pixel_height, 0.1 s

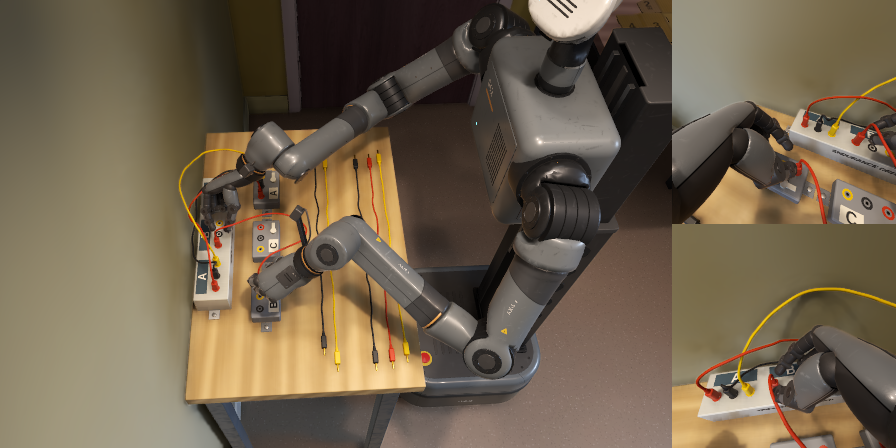R -239 1072 686, -7 78 -62, -93 18 33, 6, tips 15 31 124, 25 62 125, 6 44 65, -13 42 58. L -134 1075 566, -32 82 47, 70 -13 70, 6, tips 16 -31 124, 25 -63 125, 6 -44 74, -13 -40 66. Base. Camera 1187, 1 84 54, 100 -1 0

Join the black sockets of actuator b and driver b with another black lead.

R226211159514498500501t501499500i500501500m500499508r500499506 L267273133483506496499t500500500i500500500m500500500r500500500 B500500500
